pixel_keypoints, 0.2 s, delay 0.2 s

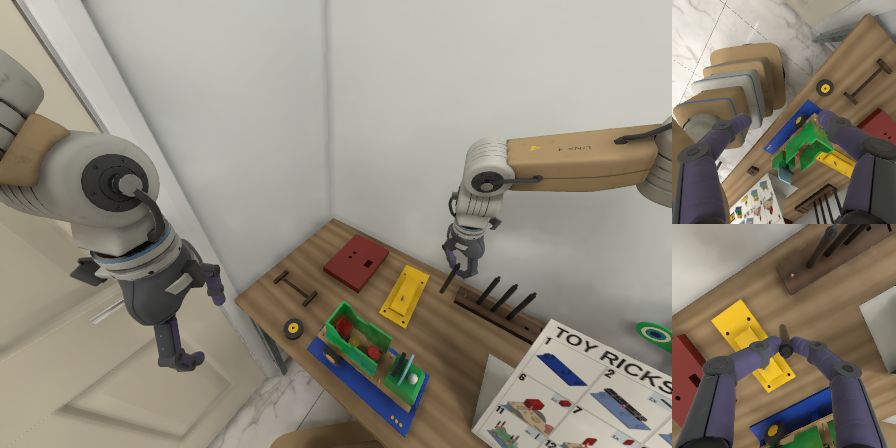R 312 113 580, 21 68 70, 33 62 -71, 5, tips 0 -10 145, 0 12 146. L -182 143 318, 1 75 66, -4 -66 75, 65, tips 0 42 146, 0 -40 147. Base. Head -7 41. Camera 1413, 0 -75 -66

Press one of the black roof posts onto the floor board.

R586528440576568451582574464t500530481i500455467 L328573499382606504358701493t500500500i500500500 B500500500 E500500
